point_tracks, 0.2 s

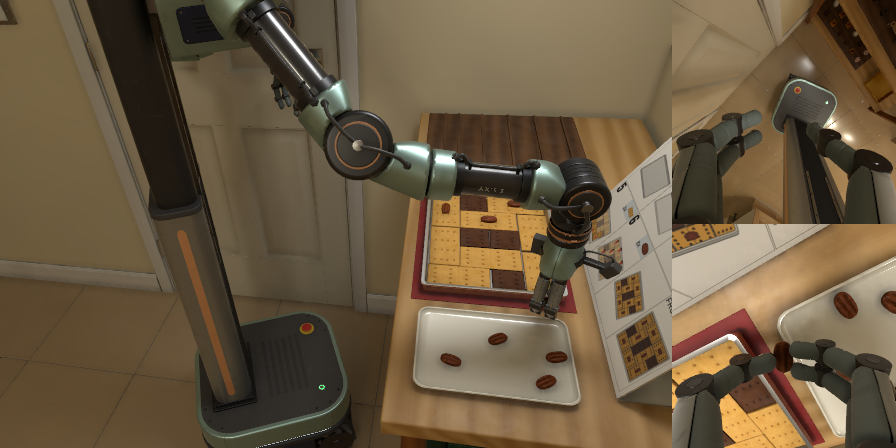R 359 134 894, 7 78 62, -56 55 -62, 12, tips 0 -16 130, 12 13 131, -12 13 131. L -122 -315 1421, 6 78 63, 55 49 -67, 45, tips 0 32 145, 12 -30 146, -12 -30 146. Base. Camera 728, -6 -78 -62
0: (562.2, 249.4, 0.819)
1: (550.7, 296.6, 0.904)
2: (544.9, 308.8, 0.884)
3: (0.000, -0.016, 0.130)
4: (0.012, 0.013, 0.131)
5: (-0.012, 0.013, 0.131)
10: (284.1, 62.0, 1.345)
11: (295.8, 109.6, 1.399)
12: (283.7, 101.2, 1.443)
13: (0.000, 0.032, 0.145)
14: (0.012, -0.030, 0.146)
15: (-0.012, -0.030, 0.146)
base: (0.000, 0.000, 0.000)

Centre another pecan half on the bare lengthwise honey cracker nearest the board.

0: (560.9, 240.9, 0.835)
1: (547.6, 289.9, 0.917)
2: (546.0, 297.9, 0.903)
3: (0.000, -0.013, 0.129)
4: (0.012, 0.011, 0.130)
5: (-0.012, 0.011, 0.130)
10: (284.1, 62.0, 1.345)
11: (295.9, 109.7, 1.398)
12: (283.7, 101.2, 1.443)
14: (0.012, -0.031, 0.146)
15: (-0.012, -0.031, 0.146)
